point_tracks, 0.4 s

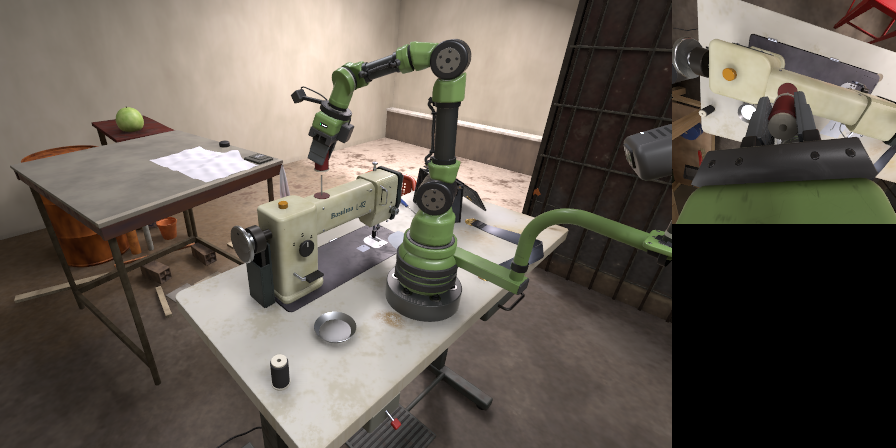R -37 -159 857, -34 76 56, 37 -44 82, 26. Camera 589, 1 -88 -47
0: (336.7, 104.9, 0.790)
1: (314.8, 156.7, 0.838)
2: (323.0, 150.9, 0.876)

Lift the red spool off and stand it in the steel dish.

0: (334.2, 92.2, 0.745)
1: (313.6, 147.6, 0.794)
2: (315.7, 145.1, 0.811)
